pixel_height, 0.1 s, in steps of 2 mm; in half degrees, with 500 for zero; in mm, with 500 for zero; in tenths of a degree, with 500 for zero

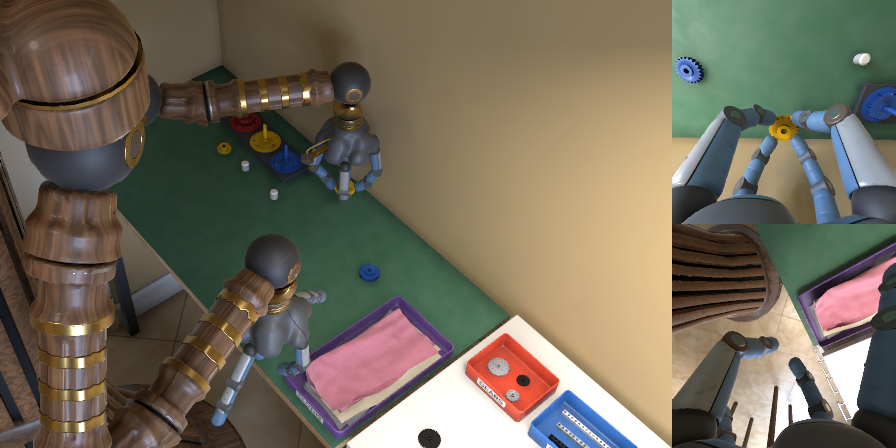R -73 1323 847, -3 100 4, 83 5 -55, 28, tips 0 -24 179, 146 0 157, 0 24 179, -146 0 158. L 60 1427 1367, 0 100 0, -100 0 8, 37, tips 0 29 178, 29 0 179, 0 -28 178, -28 0 179. Base. Camera 2297, 2 75 66, 100 -3 0

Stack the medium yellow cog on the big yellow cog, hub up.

R271358487t500500500i500500500m500500500r500500500 L333171438500500501485t500491496i485500493m500515493r514500493 B500500500
